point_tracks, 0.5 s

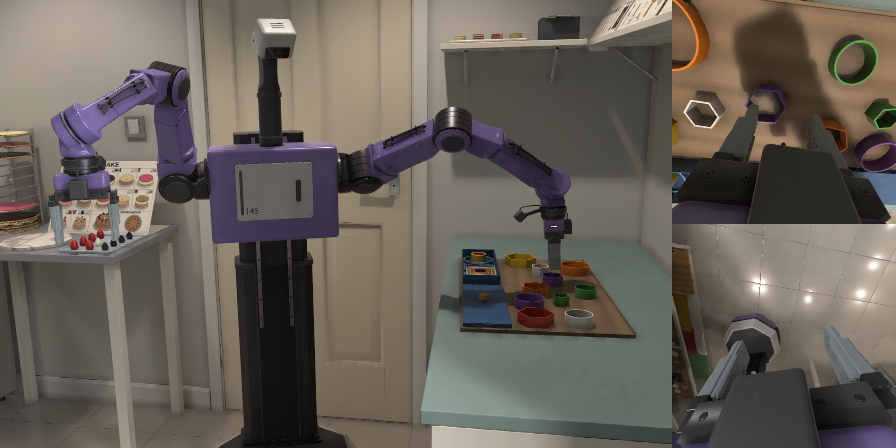R -486 22 1334, 2 98 20, -99 5 -14, 94. L 587 102 1836, 8 98 18, -25 20 -95, 61. Camera 1344, -2 -98 -20
0: (80.5, 173.2, 1.310)
1: (116.6, 232.6, 1.342)
2: (56.0, 235.7, 1.327)
10: (552.2, 217.3, 1.814)
11: (554.0, 264.8, 1.797)
12: (552.5, 257.4, 1.874)

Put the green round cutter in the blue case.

0: (80.5, 173.1, 1.310)
1: (116.6, 232.5, 1.342)
2: (56.0, 235.6, 1.326)
10: (586.0, 225.0, 1.725)
11: (586.9, 275.1, 1.710)
12: (581.2, 266.7, 1.788)
